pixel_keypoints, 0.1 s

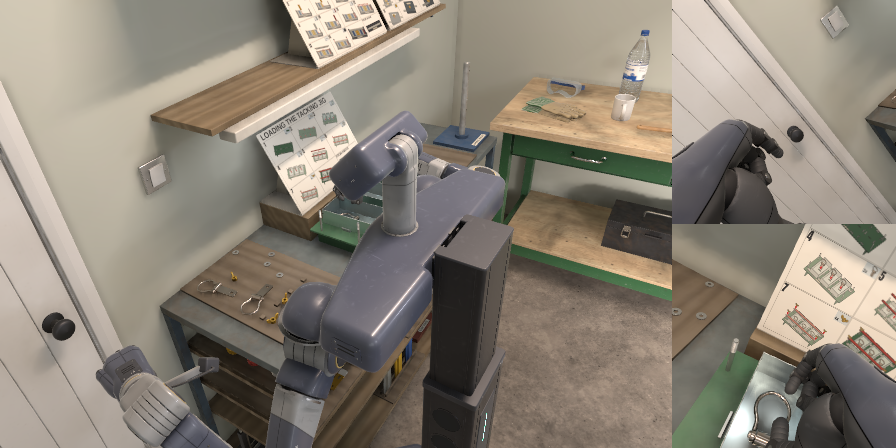R 38 -68 1657, -6 91 41, -80 -29 52, 15, tips 17 26 106, 17 67 108, 6 44 74, -10 41 64, -21 39 59. L -356 281 918, -24 53 81, 60 74 -30, 51, tips 15 -2 124, 14 -92 125, 6 -44 74, -10 -40 66, -21 -39 59. Base. Camera 1038, -7 -82 -57

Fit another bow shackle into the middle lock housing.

R510408487513464486502458489t500500500i500500500m500500499r500500501l500500499 L297700500312756500293707500t500500500i500500500m500500500r500500499l500499500 B500500500
